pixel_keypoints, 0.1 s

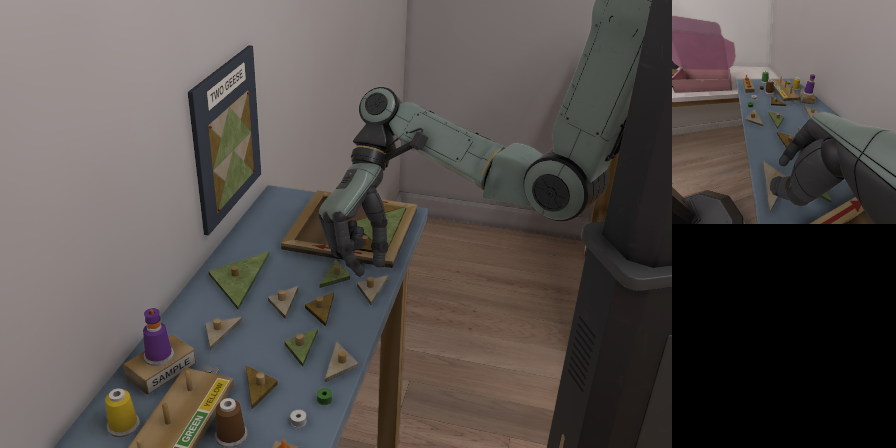R 53 63 1248, 28 95 16, -83 32 -46, 10, tips 19 36 149, 21 77 151, 8 53 89, -13 49 80. Base. Camera 1603, -1 -86 -52

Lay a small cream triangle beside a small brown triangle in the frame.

R511458498538554499522565497t500500500i500500500m500500500r500500500 B500500500
